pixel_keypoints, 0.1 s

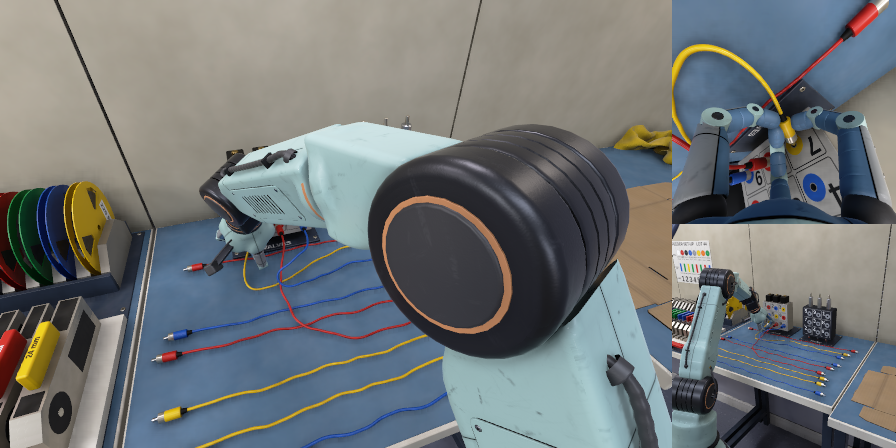R -173 44 680, -16 36 92, -48 -84 25, 10, tips 0 -13 131, 9 11 133, -10 -4 130. Base. Head -18 38. Camera 488, 0 -79 -62

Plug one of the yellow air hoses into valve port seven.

R411498495418533500414521495t500502499i491495493m504504499 B500500500
